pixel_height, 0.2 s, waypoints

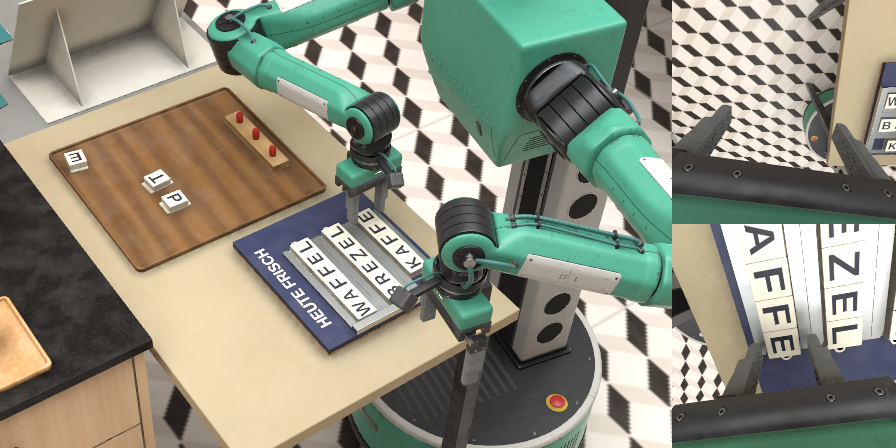R 108 1366 1453, 1 100 0, -81 0 -59, 49. L 200 1169 983, 1 100 0, -40 0 92, 110. Base. Camera 1421, 3 69 72, 100 -4 0

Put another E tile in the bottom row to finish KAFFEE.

R349204059500492500500 L447342252 B500500500
